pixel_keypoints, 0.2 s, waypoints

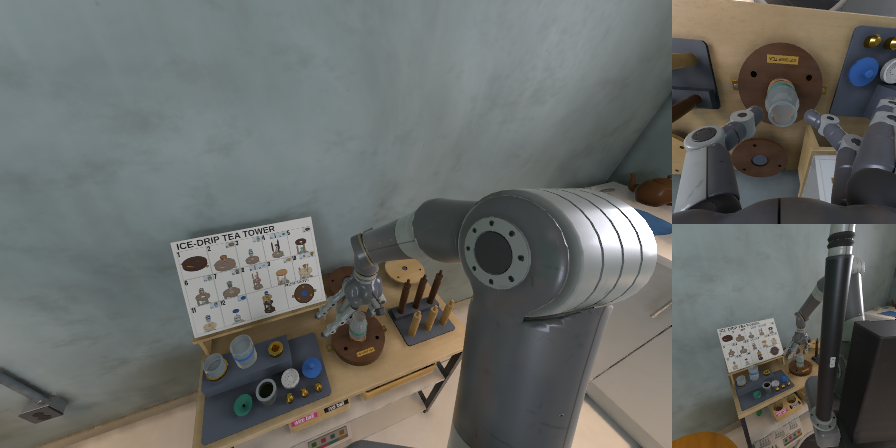R 73 286 748, -3 82 57, -94 17 -30, 55, tips 0 -40 175, 30 122 160, 0 38 178, -30 124 157. Base. Camera 811, 0 -81 -58

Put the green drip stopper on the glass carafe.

R509598430519631443493645431t500500500i500503497m500500500r500501499 B500500500
